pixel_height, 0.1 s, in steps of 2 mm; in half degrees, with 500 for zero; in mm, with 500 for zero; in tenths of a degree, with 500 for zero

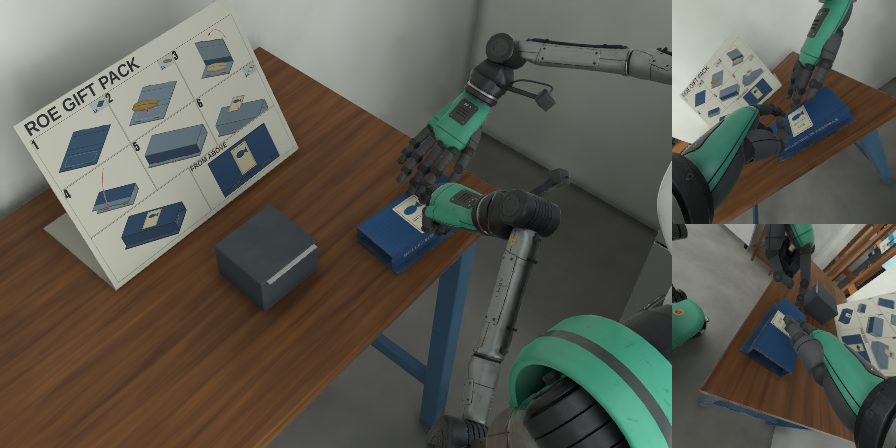R 193 1091 1022, -6 100 -4, -73 -7 -68, 22, tips 55 104 74, 27 144 96, 2 137 117, -18 145 97, -40 123 85. L 164 1052 862, -15 98 13, 67 20 -71, 0, tips 33 -78 94, 29 -109 121, 5 -40 64, -10 -37 58, -22 -37 55. Base. Camera 1953, 0 77 64, 100 1 0

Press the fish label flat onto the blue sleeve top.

R468168431500500500506t500500500i500501500m503513489r500499500 L444230450t500500500i500500500m500500500r500500500l501500500 B500500500
